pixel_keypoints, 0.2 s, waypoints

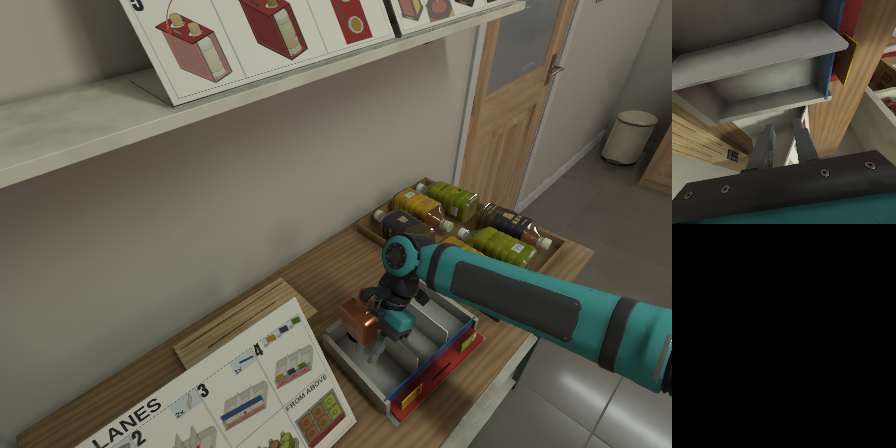R 64 259 725, -34 90 29, 64 45 -63, 26. Camera 769, -7 -77 -63

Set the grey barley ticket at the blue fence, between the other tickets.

R520587569489649551503668554
